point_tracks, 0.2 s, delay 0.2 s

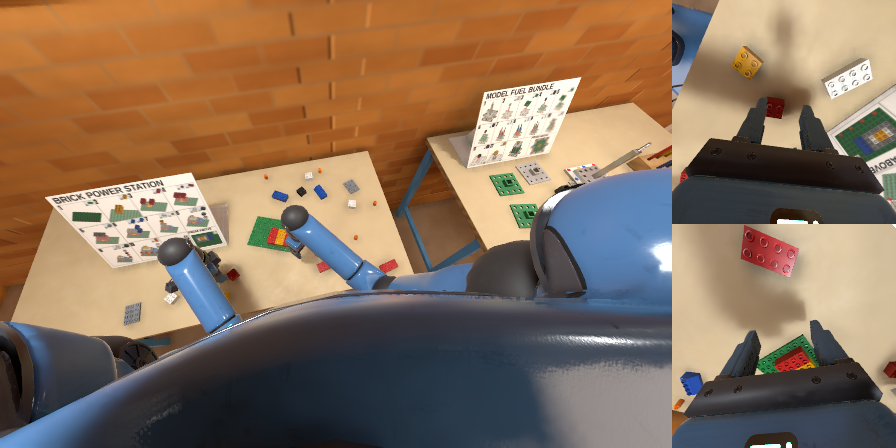R -114 82 813, -1 43 90, -58 73 -36, 71. L -403 168 768, 0 43 90, -69 -65 31, 47. Base. Camera 1571, 0 -44 -90
0: (299.2, 232.6, 0.705)
1: (311.4, 236.3, 0.829)
2: (295.6, 255.4, 0.797)
10: (198.1, 262.4, 0.660)
11: (212.4, 265.1, 0.778)
12: (222.6, 279.1, 0.757)
base: (0.000, 0.000, 0.000)

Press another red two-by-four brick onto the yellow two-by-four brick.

0: (318.9, 246.7, 0.689)
1: (332.0, 252.2, 0.807)
2: (309.7, 264.5, 0.787)
10: (198.2, 262.3, 0.660)
11: (212.4, 265.0, 0.778)
12: (222.6, 279.0, 0.758)
